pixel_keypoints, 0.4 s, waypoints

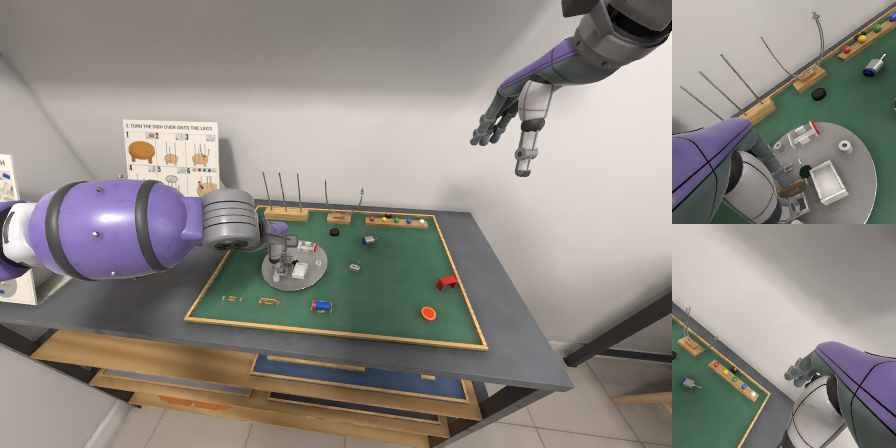R 247 -111 341, 0 78 63, 0 -63 78, 96, tips 15 -12 123, 21 106 124, 4 106 125, -13 107 122. L -124 86 507, 0 79 61, -6 61 -79, 4, tips 15 -32 124, 16 -59 125, 7 -43 74, -10 -41 66. Base. Head 0 39. Camera 427, 0 -78 -63

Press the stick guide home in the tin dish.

R705242503 L418493363428572376433555393t500499500i499496502m500500500r500500500 B500500500 E500500
